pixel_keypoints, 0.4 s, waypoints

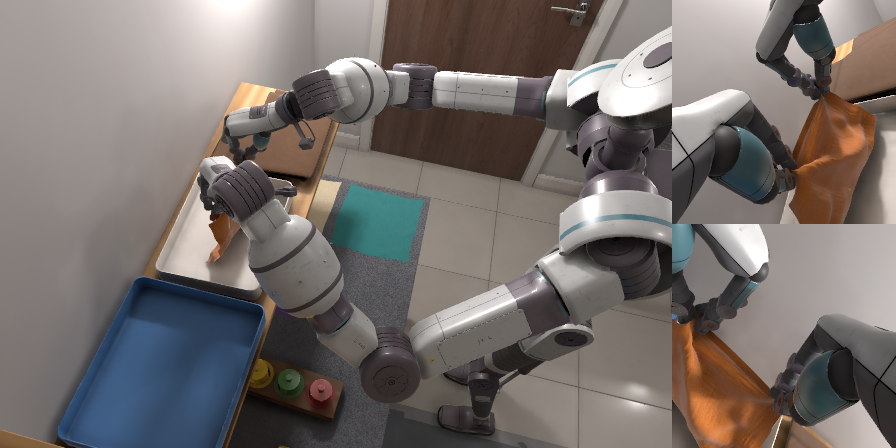R -215 -153 1317, -29 51 81, -95 -21 -21, 0, tips 20 48 153, 30 60 154, 6 59 153. L -252 -44 1228, -29 51 81, 41 83 -37, 0, tips 21 -47 153, 30 -63 155, 6 -60 154. Base. Camera 1522, 4 -58 -82

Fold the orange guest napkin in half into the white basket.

R413326476406380478394375476t505532487i498480491m501492496 L387397471376452472373441472t504469487i498520491m501510495 B500500500
